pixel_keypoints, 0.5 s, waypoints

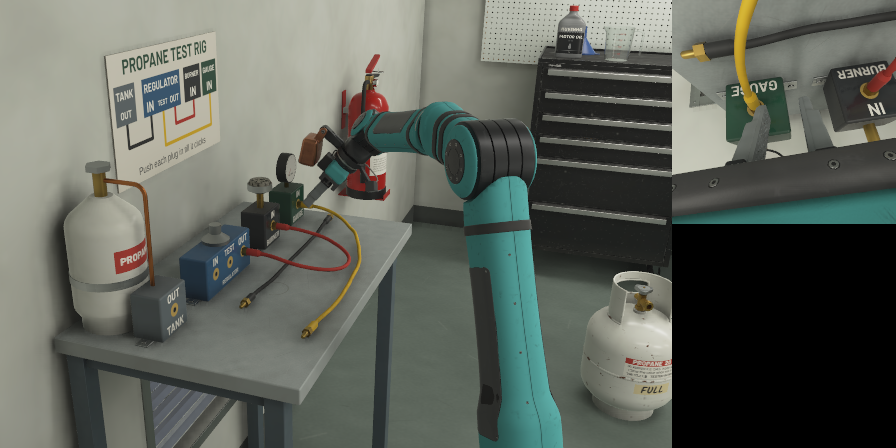R -59 -61 1725, -65 65 40, -20 36 -91, 32. Camera 1499, 1 -93 -36

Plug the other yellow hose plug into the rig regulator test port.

R511429405472491378482503377
